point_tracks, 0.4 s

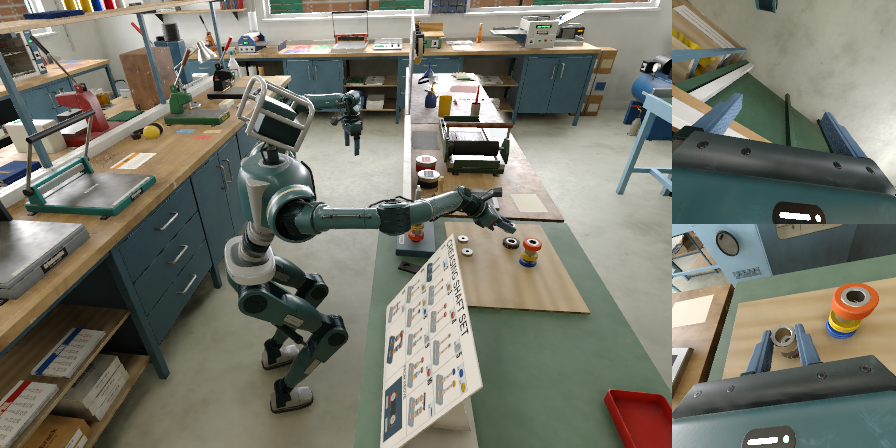R 568 7 1288, 86 43 27, -1 55 -84, 31. L 70 -333 1714, 4 84 54, -31 -50 81, 110. Base. Camera 807, -4 -84 -54
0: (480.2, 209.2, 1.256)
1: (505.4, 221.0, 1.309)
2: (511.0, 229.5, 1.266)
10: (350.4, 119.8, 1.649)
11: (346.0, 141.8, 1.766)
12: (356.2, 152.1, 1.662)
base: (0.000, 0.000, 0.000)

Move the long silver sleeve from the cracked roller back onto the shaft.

0: (458.0, 189.1, 1.245)
1: (485.6, 203.6, 1.289)
2: (488.8, 209.7, 1.257)
10: (350.4, 119.8, 1.649)
11: (345.9, 141.8, 1.766)
12: (356.2, 152.1, 1.661)
